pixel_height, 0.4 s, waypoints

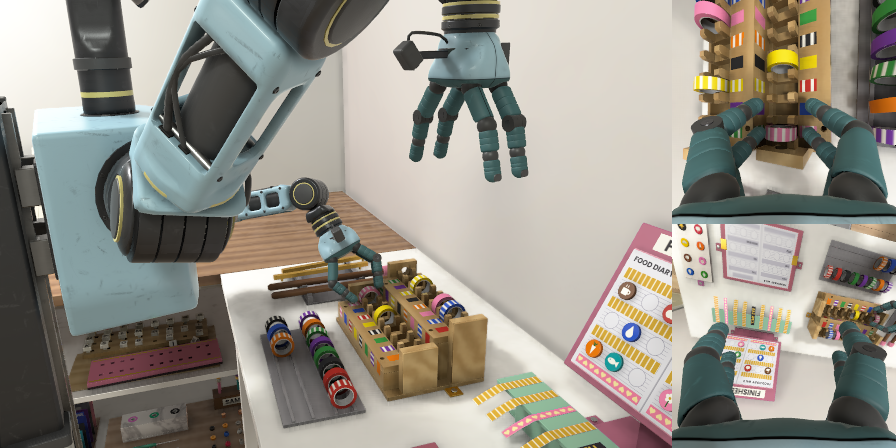R 142 116 604, 0 100 0, -47 0 88, 112, tips 19 -66 131, 19 66 131, -19 66 131, -19 -66 131. L 44 444 974, 48 79 -38, -88 41 -26, 42, tips 19 30 131, 19 -29 131, -19 -29 131, -19 30 131. Base. Camera 532, -1 30 95, 100 3 0

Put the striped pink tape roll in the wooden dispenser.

R463156416500500500500 L363285095500500500502t500500500i500499500m500498500r500500500
